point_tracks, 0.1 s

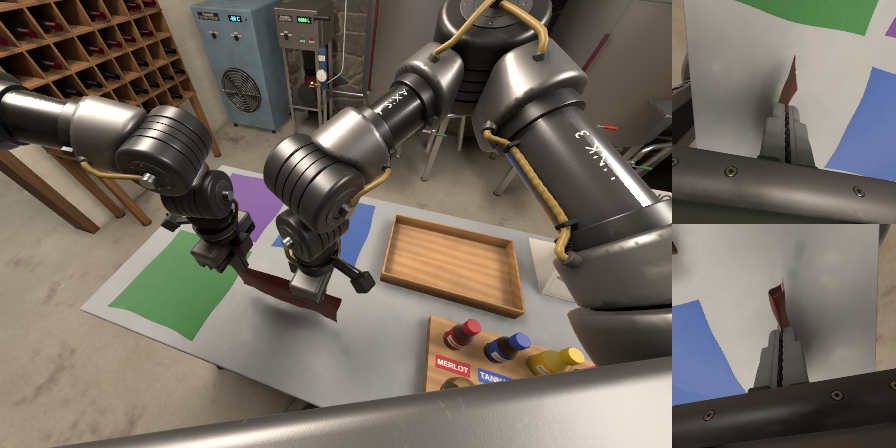R -31 133 486, -1 63 77, -33 73 -60, 2. L -201 87 524, 0 64 77, 34 -72 60, 2. Base. Camera 620, 0 -63 -77
0: (315.6, 258.7, 0.393)
1: (321.0, 285.7, 0.492)
2: (316.9, 295.6, 0.479)
10: (219.9, 229.3, 0.431)
11: (242.9, 260.0, 0.530)
12: (237.0, 268.5, 0.517)
base: (0.000, 0.000, 0.000)

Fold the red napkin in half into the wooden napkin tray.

0: (315.6, 258.8, 0.393)
1: (321.0, 286.1, 0.492)
2: (317.0, 295.5, 0.479)
10: (219.9, 229.4, 0.431)
11: (242.6, 260.4, 0.530)
12: (237.3, 268.2, 0.518)
